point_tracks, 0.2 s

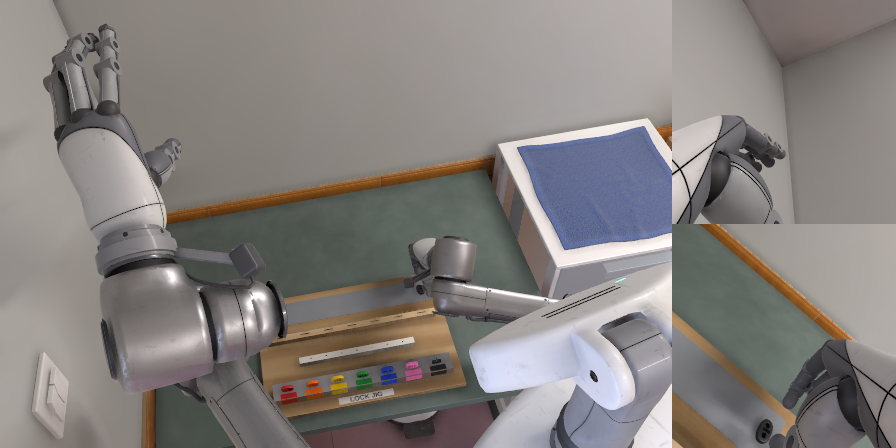R 186 123 1439, 8 65 76, -27 -72 64, 15, tips 16 28 122, 18 73 124, 7 47 80, -11 44 71. L -183 -118 622, -3 -64 77, 44 68 58, 104, tips 9 10 133, 25 -112 135, 6 -113 135, -11 -113 131. Base. Camera 1235, -8 -65 -76
0: (422.3, 245.1, 1.349)
1: (424.0, 286.1, 1.428)
2: (418.2, 273.5, 1.451)
3: (0.016, 0.028, 0.122)
4: (0.018, 0.073, 0.124)
5: (0.007, 0.047, 0.080)
6: (-0.011, 0.044, 0.071)
10: (109.6, 170.6, 0.530)
11: (177.8, 145.9, 0.658)
12: (96.7, 40.7, 0.586)
13: (0.009, 0.010, 0.133)
14: (0.025, -0.112, 0.135)
15: (0.006, -0.113, 0.135)
16: (-0.011, -0.113, 0.131)
base: (0.000, 0.000, 0.000)

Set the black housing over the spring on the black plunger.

0: (422.1, 246.8, 1.353)
1: (423.8, 287.4, 1.433)
2: (418.0, 274.7, 1.456)
3: (0.017, 0.028, 0.122)
4: (0.018, 0.072, 0.124)
10: (109.3, 170.5, 0.530)
11: (177.6, 145.9, 0.659)
12: (96.4, 40.6, 0.587)
